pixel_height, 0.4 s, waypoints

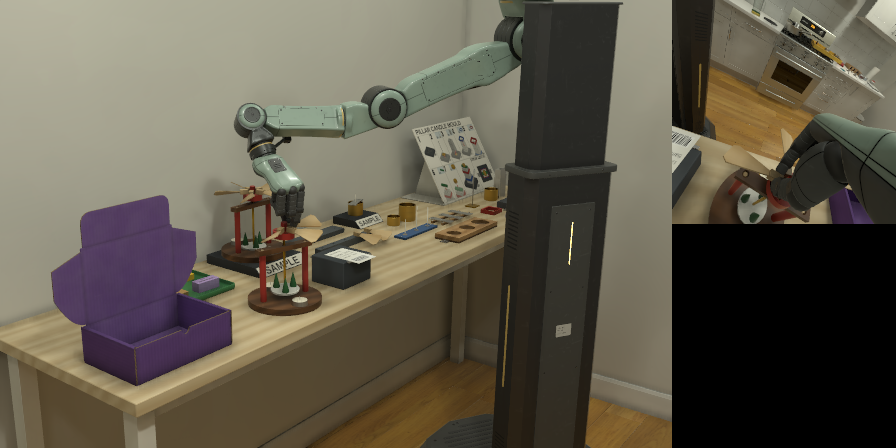R -111 527 1914, 4 99 10, 60 6 -80, 0, tips 20 43 148, 22 68 150, 8 54 76, -13 52 68. Base. Camera 735, 0 27 96, 100 0 0

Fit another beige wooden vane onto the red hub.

R289226191500500500501t502517494i503482493m500500500r500499500 B500500500
